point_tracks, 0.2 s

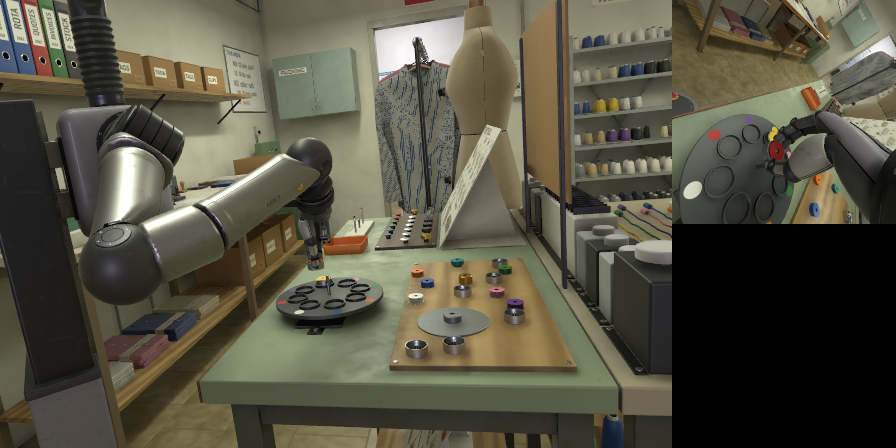R -36 61 843, 12 97 20, -5 -20 98, 22, tips 13 21 104, 20 56 105, 5 56 105, -9 36 47. Base. Camera 304, -11 -97 -20
0: (305.0, 190.4, 0.818)
1: (314.4, 261.7, 0.822)
2: (314.2, 255.1, 0.864)
3: (0.013, 0.021, 0.104)
4: (0.020, 0.056, 0.105)
5: (0.005, 0.056, 0.105)
6: (-0.009, 0.036, 0.047)
base: (0.000, 0.000, 0.000)

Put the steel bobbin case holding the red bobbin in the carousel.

0: (287.0, 206.0, 0.812)
1: (298.2, 276.3, 0.823)
2: (294.8, 272.1, 0.849)
3: (0.014, 0.034, 0.101)
4: (0.019, 0.049, 0.103)
5: (0.005, 0.049, 0.103)
